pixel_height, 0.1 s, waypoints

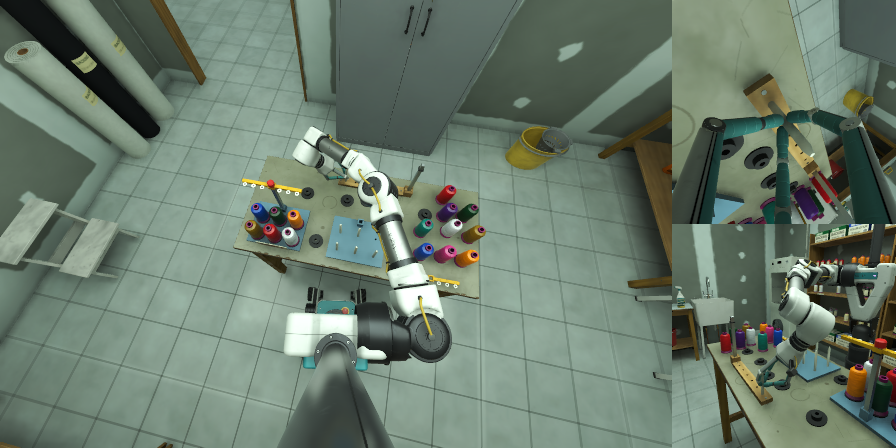R 42 973 622, 55 81 19, 76 -58 30, 7, tips 0 -7 198, 10 4 199, -10 4 200. Base. Camera 1038, 0 93 36, 100 0 0

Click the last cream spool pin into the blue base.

R344175065500500500498t500499500i500500501m500500501 B500500500
